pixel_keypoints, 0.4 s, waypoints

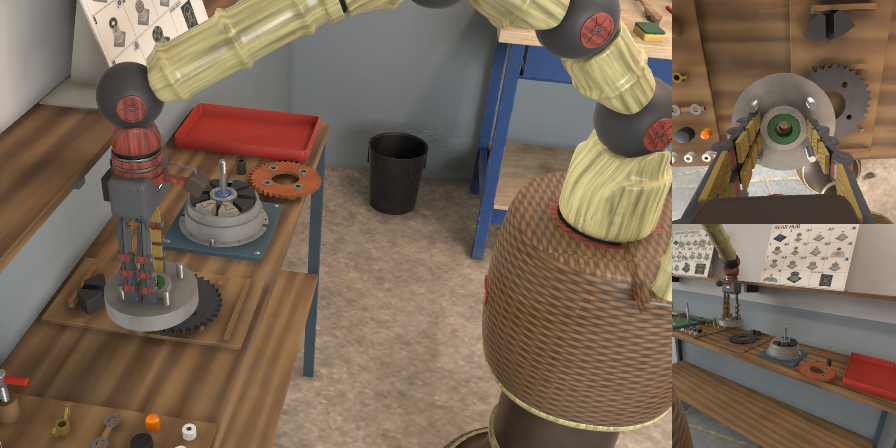R -266 74 1087, -5 84 55, 14 -54 83, 56. Base. Camera 800, 6 -84 -54

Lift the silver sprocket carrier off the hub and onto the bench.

R289547462288675467305630461 B500500500
